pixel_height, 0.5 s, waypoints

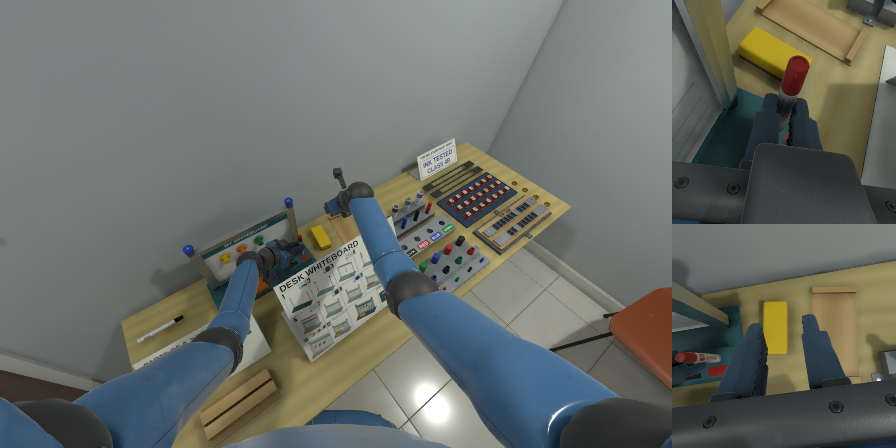R -11 725 651, -33 78 53, 82 -4 57, 33. L -134 851 569, 53 56 64, 77 0 -64, 13. Base. Head 0 52. Camera 958, 0 78 62, 100 0 0

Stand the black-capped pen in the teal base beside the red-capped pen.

R332206233 L297247106499500500515 B500500500 E500500
